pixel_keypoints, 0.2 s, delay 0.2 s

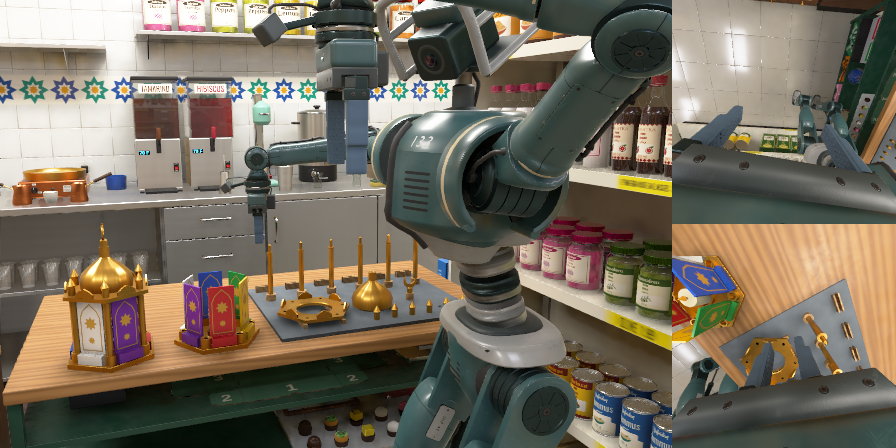R -203 35 1597, 1 98 18, -7 -18 98, 30. L 10 -73 667, 1 98 19, -17 -18 97, 110. Base. Camera 538, -1 -98 -19

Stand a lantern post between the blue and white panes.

R430450535433517536429513533 B500500500
